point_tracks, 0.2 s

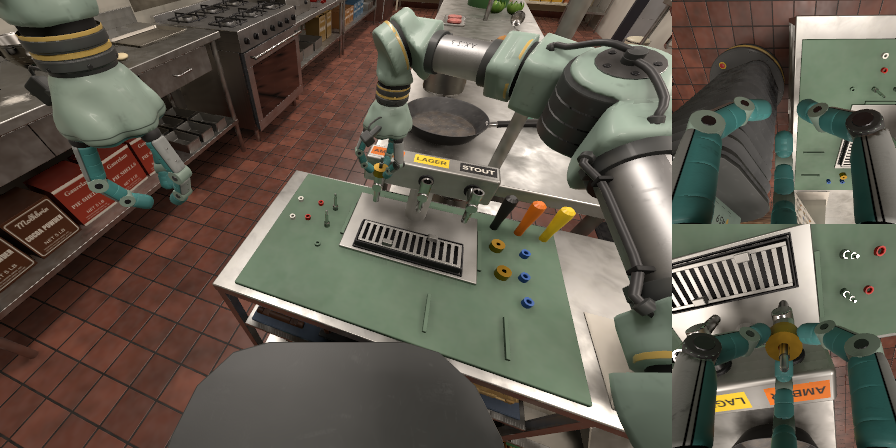R 101 -127 609, 0 67 74, -47 -65 59, 28, tips 0 -22 146, 19 11 146, -19 11 145. L -229 -44 357, 0 67 74, -17 -73 66, 28, tips 0 22 147, 19 -11 146, -19 -11 146. Base. Head 0 48. Camera 1383, 0 -67 -75
0: (388.0, 114.5, 0.520)
1: (386.3, 172.1, 0.595)
2: (374.2, 160.8, 0.623)
3: (0.000, -0.022, 0.146)
4: (0.019, 0.011, 0.146)
5: (-0.019, 0.011, 0.145)
10: (103.1, 97.2, 0.267)
11: (165.3, 178.5, 0.372)
12: (156.2, 202.1, 0.341)
13: (0.000, 0.022, 0.147)
14: (0.019, -0.011, 0.146)
15: (-0.019, -0.011, 0.146)
base: (0.000, 0.000, 0.000)
head: (0.001, 0.836)

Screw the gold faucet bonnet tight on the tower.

0: (388.5, 114.9, 0.519)
1: (384.7, 170.5, 0.599)
2: (376.5, 162.6, 0.618)
3: (0.000, -0.015, 0.143)
4: (0.010, 0.007, 0.142)
5: (-0.012, 0.005, 0.141)
10: (103.5, 97.2, 0.267)
11: (165.4, 178.5, 0.372)
12: (156.4, 202.1, 0.341)
13: (0.000, 0.021, 0.147)
